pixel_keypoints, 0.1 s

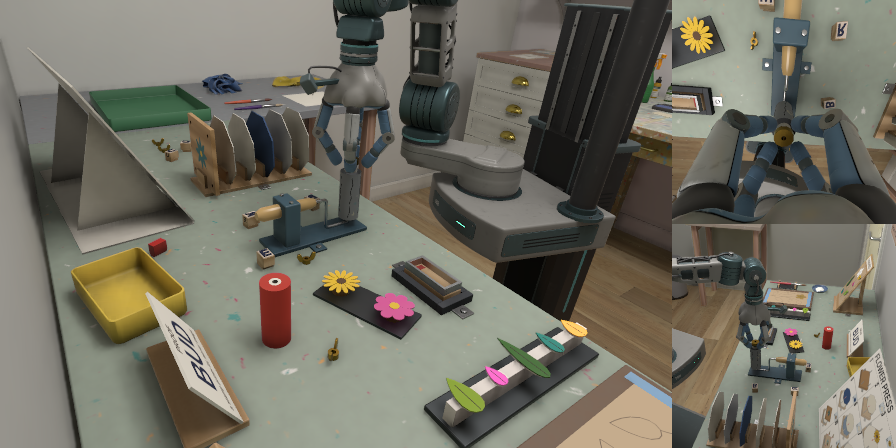R 28 -118 788, -4 88 48, 13 -47 87, 33, tips 0 -26 158, 26 0 157, 0 26 157, -26 0 157. Camera 411, 4 -88 -48

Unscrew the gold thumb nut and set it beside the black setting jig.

R519295500514406503516393497t500503500i498500500m500498500r502500500
